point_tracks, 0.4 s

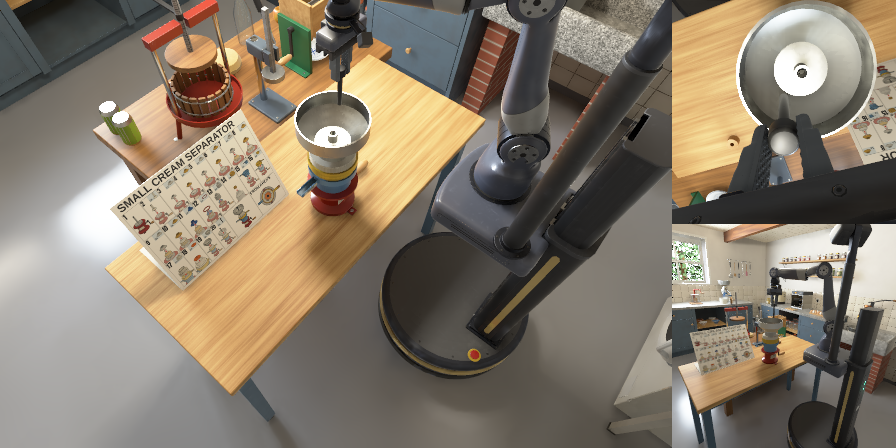R 10 -344 1016, -2 51 86, -66 64 -39, 24. Base. Camera 1155, 1 -51 -86
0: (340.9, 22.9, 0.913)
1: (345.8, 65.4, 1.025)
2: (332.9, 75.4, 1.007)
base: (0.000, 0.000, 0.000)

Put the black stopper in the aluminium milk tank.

0: (339.9, 47.6, 0.945)
1: (343.1, 87.8, 1.055)
2: (333.9, 95.1, 1.042)
